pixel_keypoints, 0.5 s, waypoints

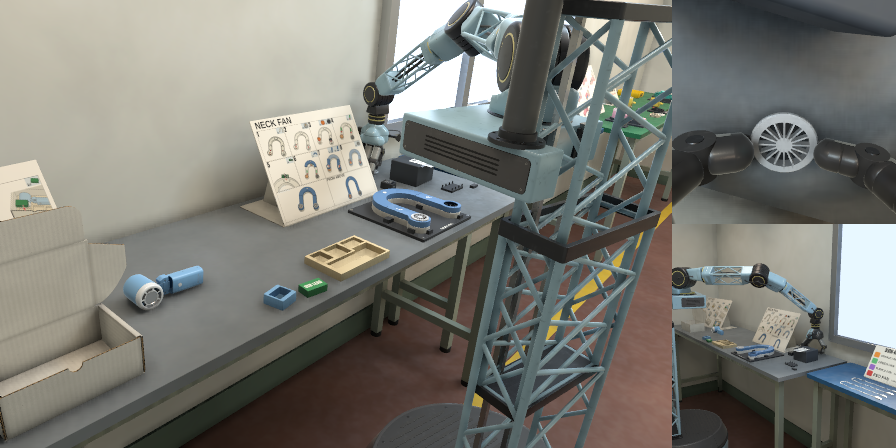R 130 -194 2003, -6 91 41, -41 35 -84, 40, tips 0 -33 158, 30 113 166, 0 31 160, -30 113 166. Base. Camera 626, 7 -91 -40

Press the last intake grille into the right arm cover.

R541358493540405491535409495t500504500i500493504m500495498r500492505
